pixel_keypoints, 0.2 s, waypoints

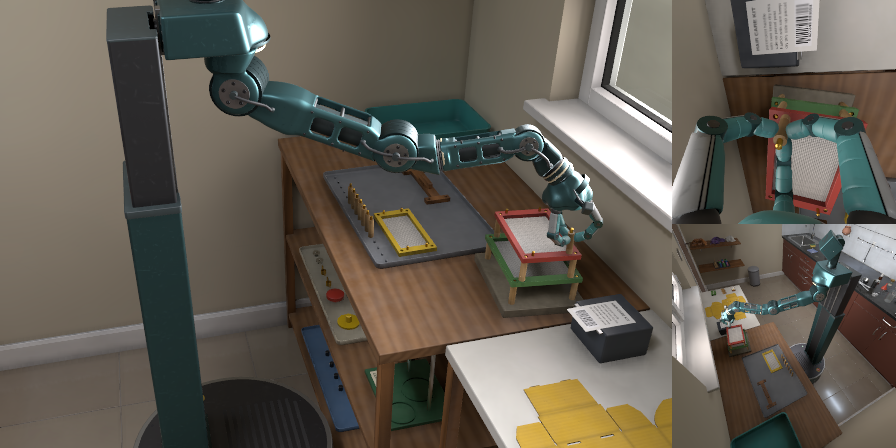R 496 37 1636, 19 87 45, -93 1 36, 10, tips 0 -16 136, 10 6 136, -10 6 136. Base. Camera 1056, 0 -85 -52

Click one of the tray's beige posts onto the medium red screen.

R729452501737527502728527500t500515489i481489483m519489483 B500500500
